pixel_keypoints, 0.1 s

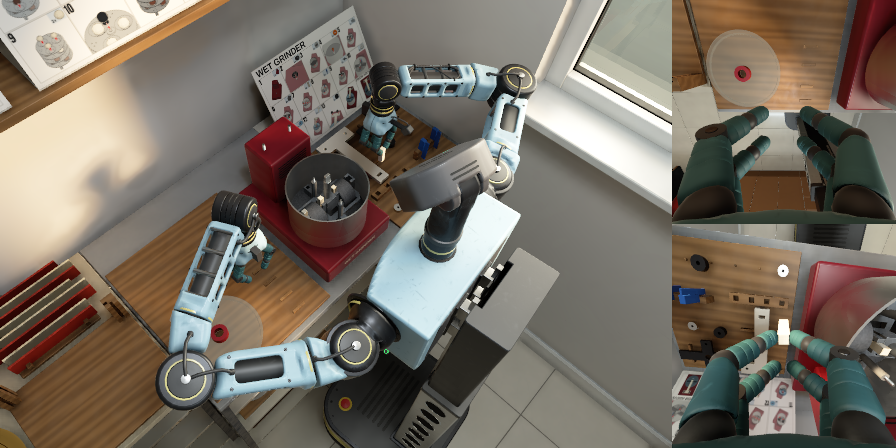R 108 -209 1388, -2 52 85, -61 67 -42, 9, tips 19 -13 131, 19 13 131, -19 10 130, -19 -11 130. L -187 92 1152, -1 52 85, 70 -61 38, 31, tips 19 24 131, 19 -23 131, -19 -23 131, -19 23 131. Base. Camera 1311, 1 -52 -85

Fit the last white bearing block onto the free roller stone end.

R539317459537363461534371463t500506498i500491496m500495498r500506498 L406520500422551499406571501i500500500m500500500r500500500 B500500500
